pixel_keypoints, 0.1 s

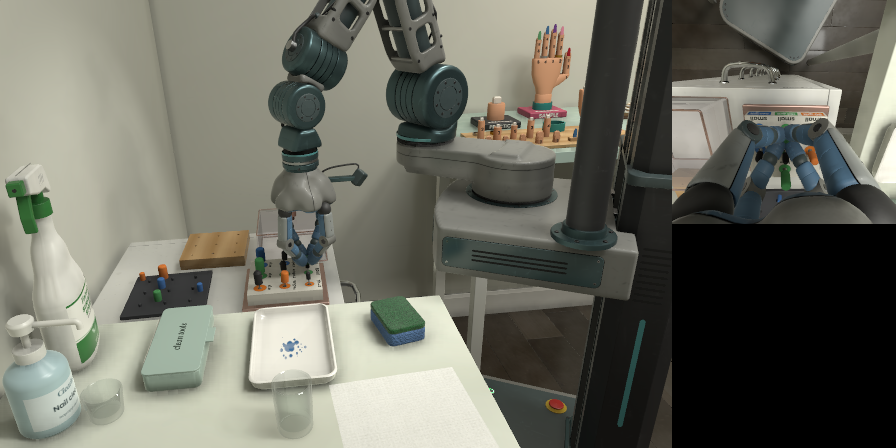R -51 53 937, 4 92 40, -62 33 -71, 3, tips 0 -8 156, 12 0 157, 0 14 157, -10 0 157. Base. Camera 485, -4 -92 -40

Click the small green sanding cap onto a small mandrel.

R466447500474540498467546502t500514492i472504480m501470479r525504482
